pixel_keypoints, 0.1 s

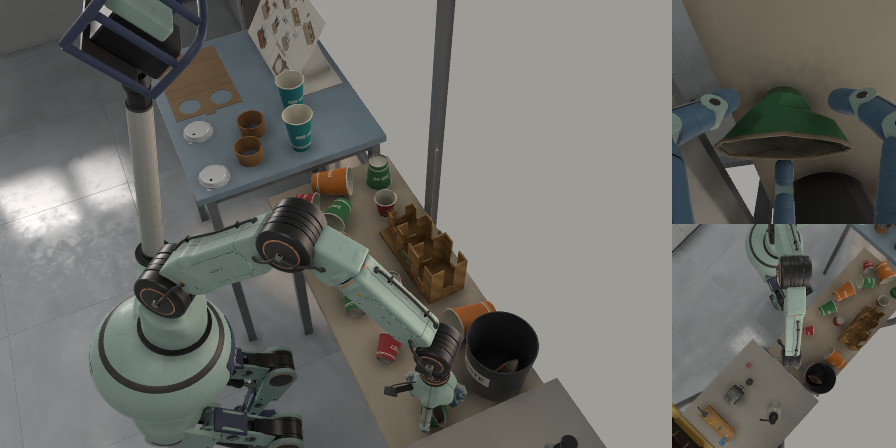R 203 390 1464, 6 64 77, 32 -74 59, 79, tips 0 -47 147, 41 24 146, -41 24 147. Base. Camera 1437, -6 -63 -77

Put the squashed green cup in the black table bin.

R596732500589797503598745497t500512500i490494500m510494500 B500500500
